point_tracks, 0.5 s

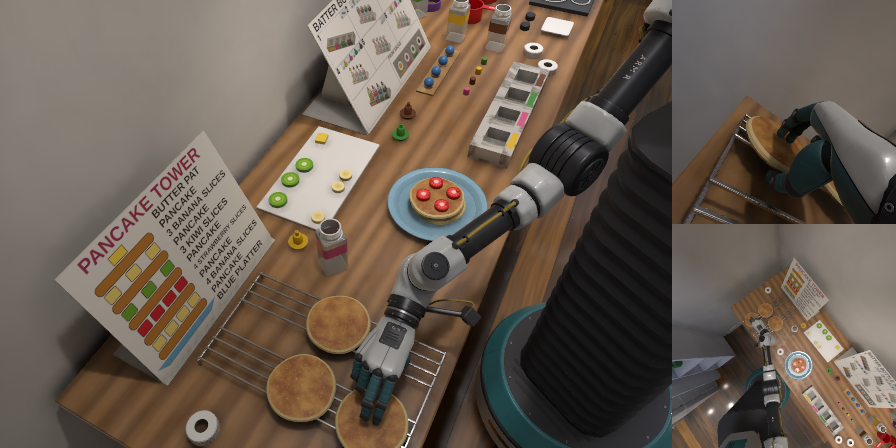R 70 295 873, -22 92 32, -39 22 -89, 47, tips 15 16 124, 23 78 125, 6 78 126, -10 40 66, -21 39 60. Base. Camera 1760, -4 -63 -77
0: (397.1, 341.5, 0.834)
1: (384.4, 393.4, 0.903)
2: (371.1, 414.9, 0.843)
3: (0.015, 0.016, 0.124)
4: (0.023, 0.078, 0.125)
5: (0.006, 0.078, 0.126)
6: (-0.010, 0.040, 0.066)
7: (-0.021, 0.039, 0.060)
base: (0.000, 0.000, 0.000)

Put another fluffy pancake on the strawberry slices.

0: (398.1, 340.7, 0.833)
1: (385.3, 392.8, 0.902)
2: (372.1, 414.3, 0.842)
3: (0.015, 0.016, 0.125)
4: (0.023, 0.078, 0.126)
